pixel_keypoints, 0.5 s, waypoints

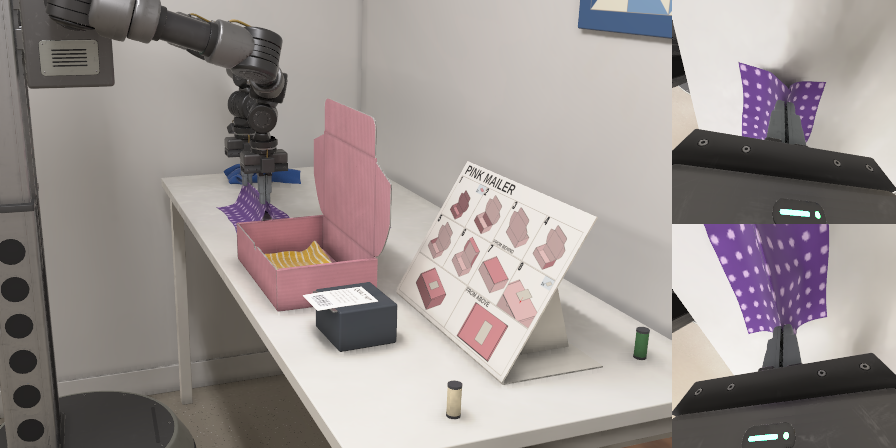R -179 -64 2122, 0 95 30, 95 -9 31, 2. L -242 -117 2301, -1 96 29, 95 -9 31, 2. Base. Camera 1412, 1 -96 -29

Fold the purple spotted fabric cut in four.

R427361487422432487434432487 L420341491426407491415407492 B500500500
